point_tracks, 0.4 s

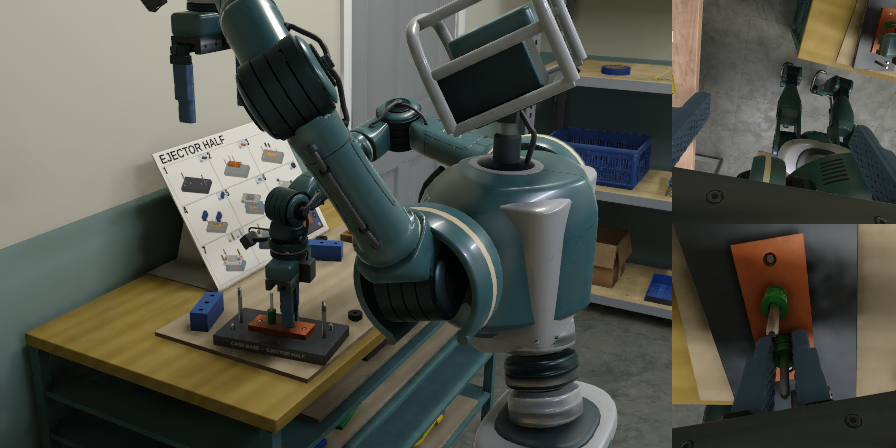R -82 166 1477, 1 94 34, 29 -33 90, 15. L -155 -156 1081, 0 94 34, 51 -29 81, 110. Base. Camera 713, 0 -94 -34
0: (287.6, 253.7, 1.436)
1: (285.9, 320.1, 1.461)
2: (292.5, 311.9, 1.492)
10: (211.5, 9.6, 1.041)
11: (245.9, 95.5, 1.134)
12: (183.8, 112.9, 1.029)
base: (0.000, 0.000, 0.000)

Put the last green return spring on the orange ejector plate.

0: (287.7, 254.2, 1.436)
1: (284.7, 322.2, 1.456)
2: (293.7, 310.8, 1.498)
10: (211.3, 9.6, 1.041)
11: (245.7, 95.6, 1.134)
12: (183.6, 113.0, 1.029)
